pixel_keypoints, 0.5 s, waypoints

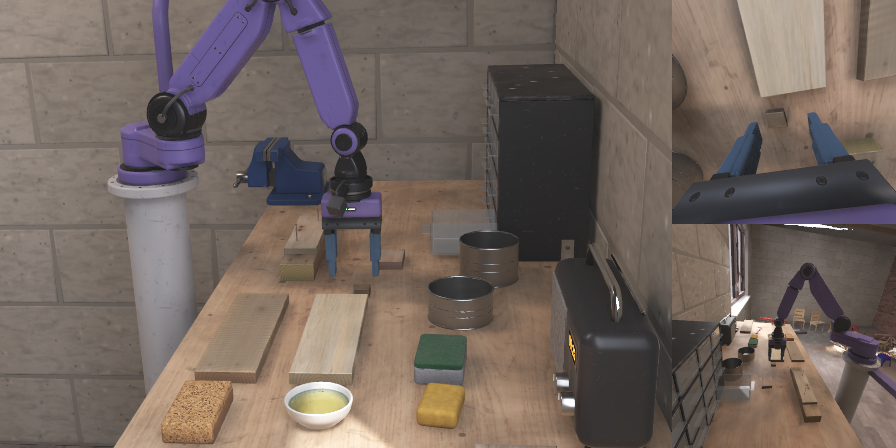R 30 71 1475, 4 95 30, -100 1 10, 60. Camera 565, -4 -95 -30

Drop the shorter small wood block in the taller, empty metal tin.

R519468502546570502498571502
